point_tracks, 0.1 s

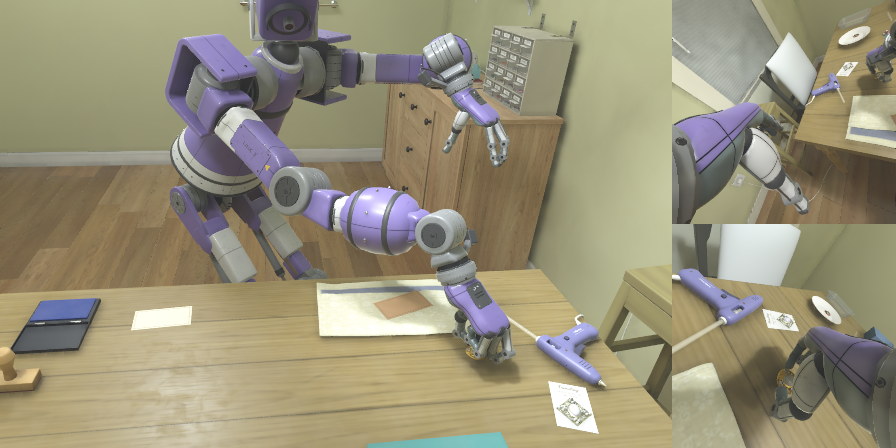R 242 221 862, -3 88 48, 61 39 -68, 18, tips 17 23 107, 17 69 108, 6 44 66, -10 41 59. L 296 -151 1106, -3 88 47, -79 -31 52, 96, tips 15 12 123, 21 -106 124, 4 -106 125, -13 -107 122. Camera 612, 3 -88 -47
0: (489.9, 295.5, 0.804)
1: (468.5, 346.5, 0.875)
2: (486.4, 359.1, 0.849)
3: (0.017, 0.023, 0.107)
4: (0.017, 0.069, 0.108)
5: (0.006, 0.044, 0.066)
6: (-0.010, 0.041, 0.059)
10: (480.0, 98.9, 1.050)
11: (446.6, 147.5, 1.137)
12: (496.2, 160.2, 1.076)
13: (0.015, 0.012, 0.123)
14: (0.021, -0.106, 0.124)
15: (0.004, -0.106, 0.125)
16: (-0.013, -0.107, 0.122)

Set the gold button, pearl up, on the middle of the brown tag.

0: (490.1, 294.9, 0.804)
1: (469.3, 346.5, 0.873)
2: (485.5, 357.9, 0.849)
3: (0.017, 0.025, 0.106)
4: (0.017, 0.066, 0.107)
5: (0.006, 0.044, 0.067)
6: (-0.010, 0.041, 0.060)
